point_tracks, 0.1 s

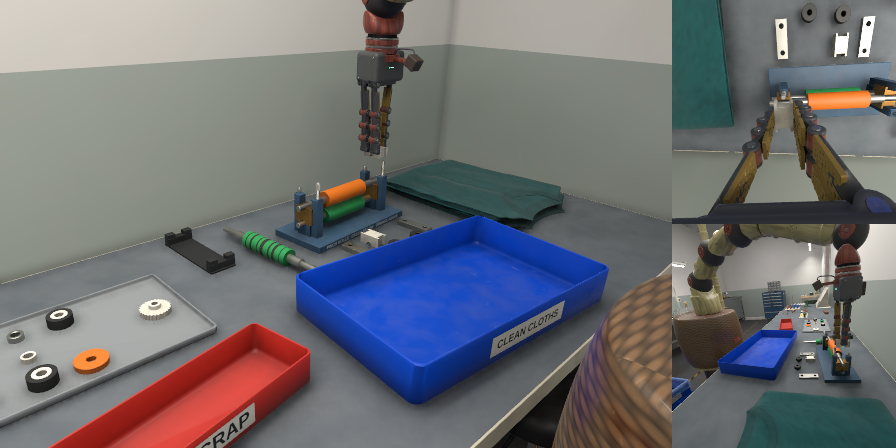R 83 -170 1093, -3 92 40, -67 28 -69, 24. Base. Camera 434, 2 -92 -39
0: (378.7, 81.0, 1.045)
1: (381.7, 138.7, 1.108)
2: (368.5, 142.4, 1.077)
base: (0.000, 0.000, 0.000)

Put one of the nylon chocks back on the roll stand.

0: (377.6, 88.2, 1.051)
1: (379.0, 145.7, 1.111)
2: (369.1, 148.6, 1.087)
